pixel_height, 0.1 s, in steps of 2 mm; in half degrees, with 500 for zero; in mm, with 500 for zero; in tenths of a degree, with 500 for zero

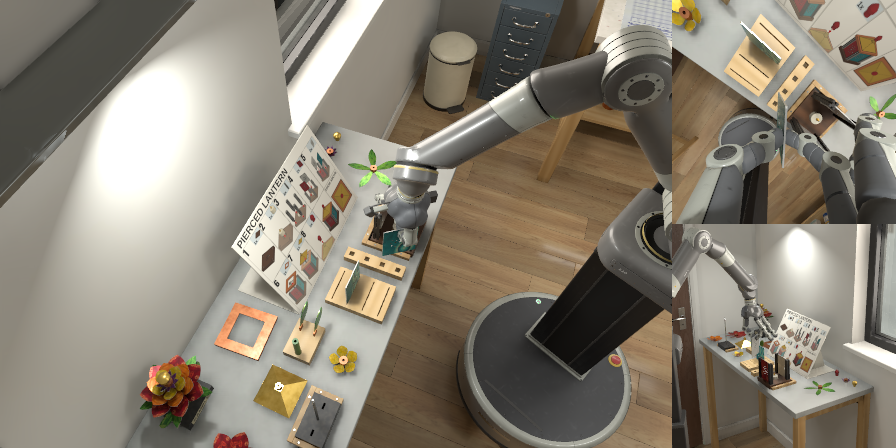R 129 1068 677, -2 99 10, -22 -10 97, 0, tips 0 -11 175, 30 103 173, 0 7 177, -30 106 172. Base. Camera 2154, -3 84 55, 100 3 0

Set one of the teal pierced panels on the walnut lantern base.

R401215550500526500500t500527484i500506496m500457470r500502499 B500500500
